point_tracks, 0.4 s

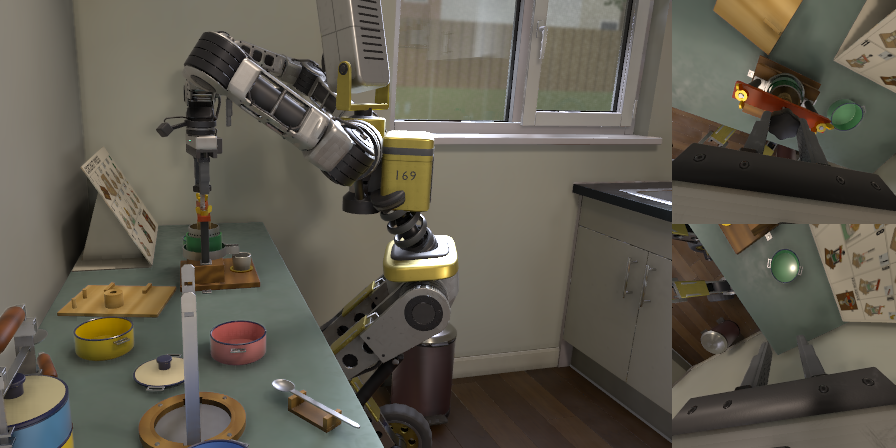R -323 -285 1573, -3 97 25, -100 -3 1, 36. L -307 -85 1293, -3 97 25, -43 -23 87, 36. Base. Camera 465, 3 -97 -25
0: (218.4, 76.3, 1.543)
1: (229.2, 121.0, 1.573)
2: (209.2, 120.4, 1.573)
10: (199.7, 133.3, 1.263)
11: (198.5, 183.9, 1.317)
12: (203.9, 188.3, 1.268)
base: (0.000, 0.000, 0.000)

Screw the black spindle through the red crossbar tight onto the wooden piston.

0: (218.3, 76.2, 1.543)
1: (229.2, 121.0, 1.572)
2: (209.2, 120.3, 1.573)
10: (199.5, 133.8, 1.264)
11: (207.5, 185.1, 1.314)
12: (194.6, 188.2, 1.272)
